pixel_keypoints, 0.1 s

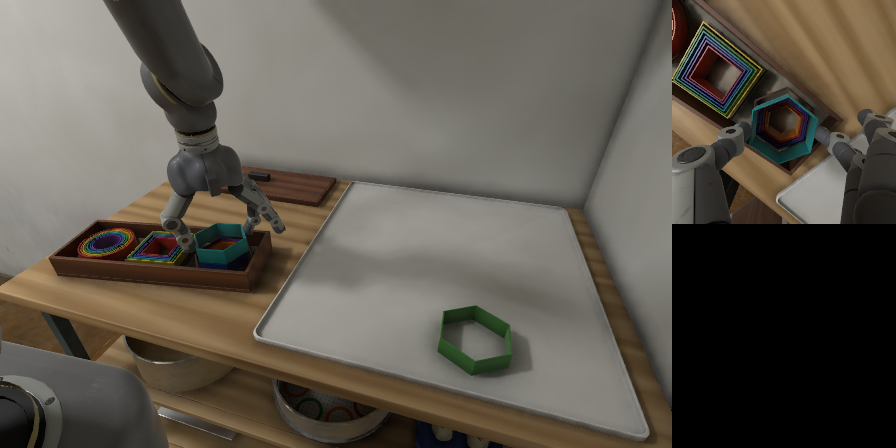R -211 16 687, -2 78 63, 89 -28 37, 84, tips 0 -56 176, 30 102 172, 0 51 178, -30 102 172. Base. Camera 458, -2 -85 -53

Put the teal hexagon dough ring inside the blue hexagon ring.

R372435507359528511408507503t500505500i500500500m500493499r500500500 B500500500
